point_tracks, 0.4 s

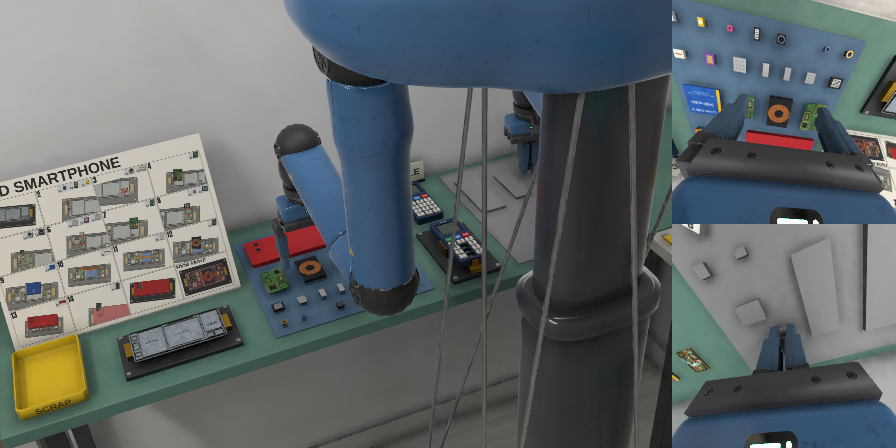R 416 -127 1844, 9 82 57, -98 18 -10, 10. L -44 51 1554, 9 82 57, -94 26 -23, 94. Base. Camera 1006, -9 -82 -57
0: (528.7, 115.2, 1.776)
1: (533.5, 163.1, 1.845)
2: (520.1, 165.6, 1.842)
10: (303.7, 196.2, 1.485)
11: (281.4, 259.5, 1.541)
12: (340.2, 242.5, 1.567)
base: (0.000, 0.000, 0.000)

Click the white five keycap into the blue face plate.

0: (524.3, 104.4, 1.731)
1: (527.6, 153.7, 1.803)
2: (516.6, 156.8, 1.796)
10: (303.8, 196.1, 1.485)
11: (281.5, 259.4, 1.540)
12: (340.3, 242.4, 1.566)
